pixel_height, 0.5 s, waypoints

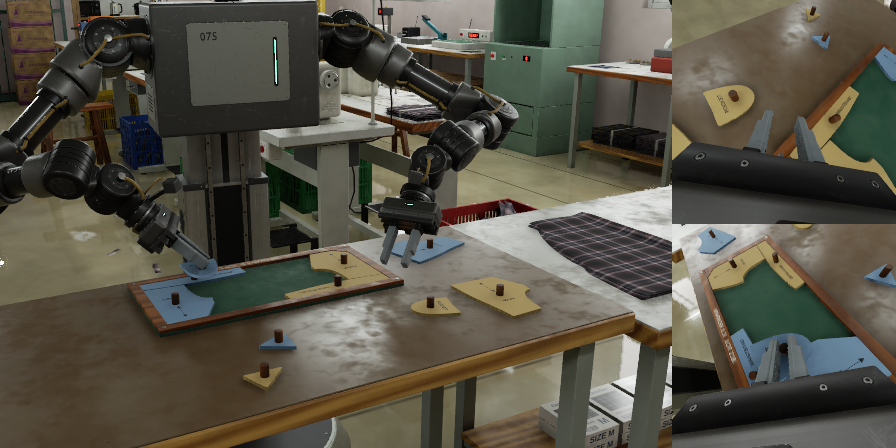R -256 489 1334, 73 68 8, 11 0 -99, 12. L 107 496 1347, -34 67 -66, -89 0 46, 32. Camera 563, 0 30 95, 100 1 0

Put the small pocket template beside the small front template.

R207274041500492500488 L410264068499456500500
